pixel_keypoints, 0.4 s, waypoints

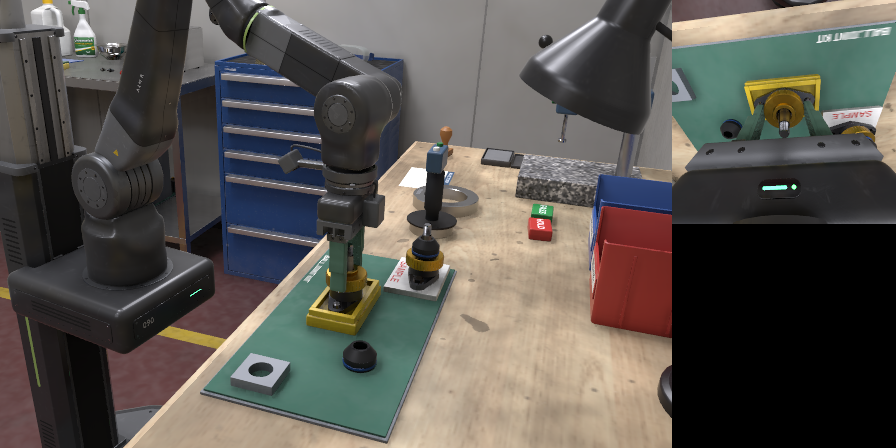R 14 65 863, -2 92 38, 35 -35 87, 55. Camera 457, 3 -92 -38

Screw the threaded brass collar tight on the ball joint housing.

R512448500498592493519551508
